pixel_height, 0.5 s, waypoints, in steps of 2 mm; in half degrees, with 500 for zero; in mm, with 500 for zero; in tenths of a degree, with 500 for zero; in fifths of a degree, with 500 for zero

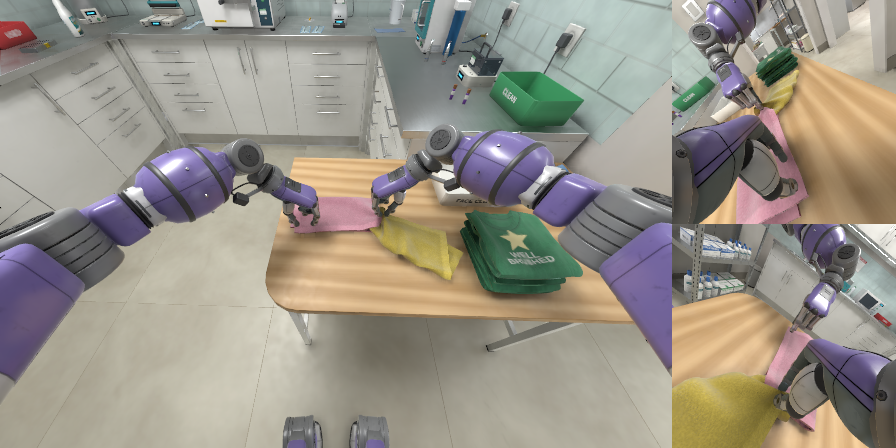R 127 458 401, 0 100 0, -100 0 -1, 0, tips 15 37 123, 16 55 124, 7 45 63, -10 43 56. L -83 467 375, 1 100 0, -100 1 -5, 16, tips 15 -25 125, 15 -68 126, 6 -43 75, -10 -40 65. Base. Head 0 52. Camera 1309, 0 78 62, 100 0 0

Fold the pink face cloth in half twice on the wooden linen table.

R382212426t501509497i502492497m500499501r500500500 L305225413500500500503t500503500i500498500m500500499r500500501 B500500500
